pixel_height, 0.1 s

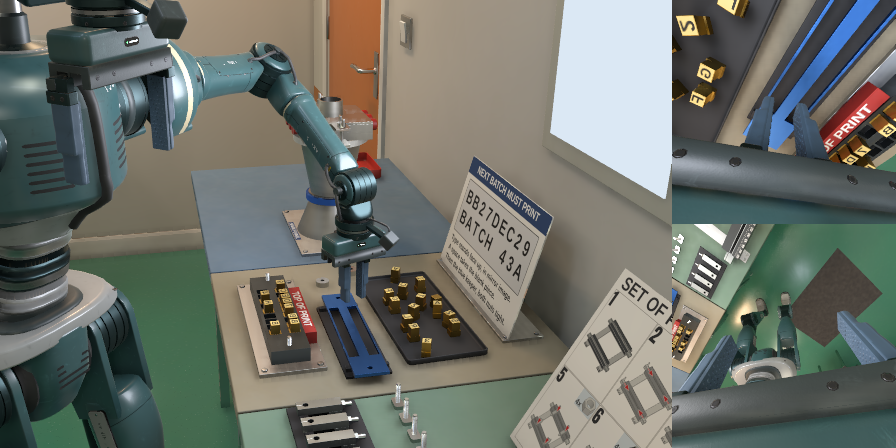R -202 228 736, 0 100 0, -46 0 -89, 110. L 35 684 1339, 0 100 0, -85 0 -53, 23. Base. Camera 749, 0 38 93, 100 0 0

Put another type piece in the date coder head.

R121152520 L386294058500484500500 B500500500
